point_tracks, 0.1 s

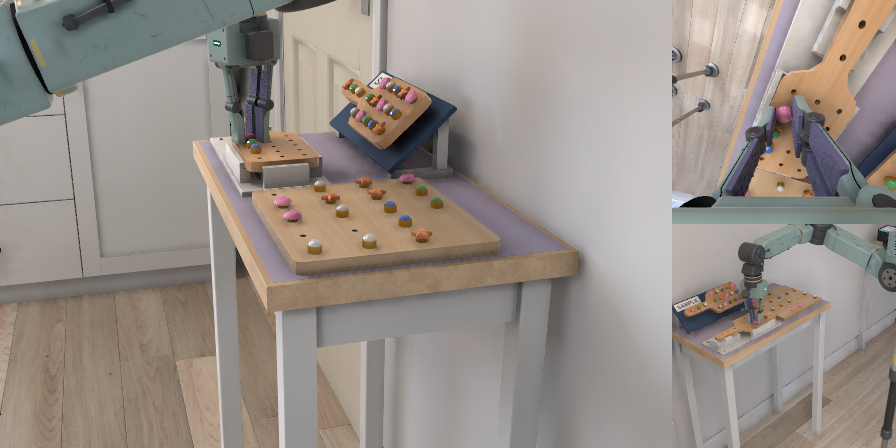R -122 -131 1165, 0 94 34, 78 -22 59, 18. Camera 317, 0 -94 -34
0: (243.2, 39.6, 1.125)
1: (235.1, 130.0, 1.154)
2: (258.3, 125.9, 1.177)

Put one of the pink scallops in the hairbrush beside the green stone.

0: (243.2, 41.2, 1.126)
1: (230.5, 132.4, 1.151)
2: (262.8, 126.5, 1.182)
